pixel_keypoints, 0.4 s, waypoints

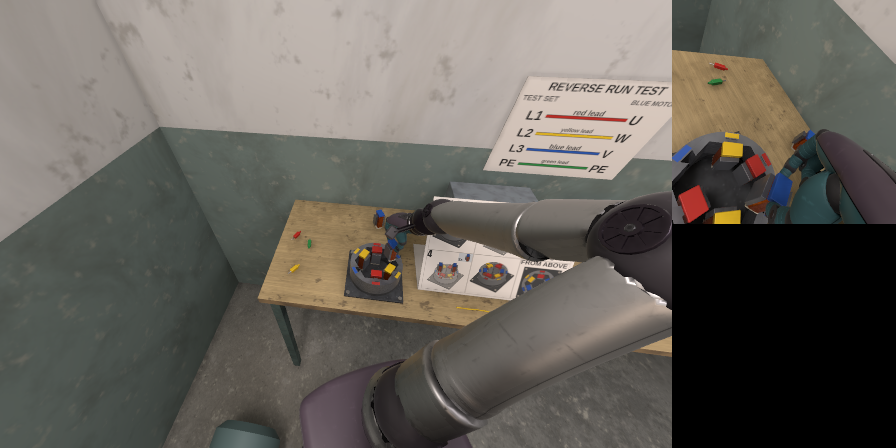R 171 57 766, 0 70 72, -37 -66 65, 16, tips 15 24 124, 15 66 125, 7 45 62, -10 42 56, -22 42 51. Camera 735, 0 -70 -72

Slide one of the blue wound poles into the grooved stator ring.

R563486504557531511554524497t501515496i502484495m500499501r500500500l501499501
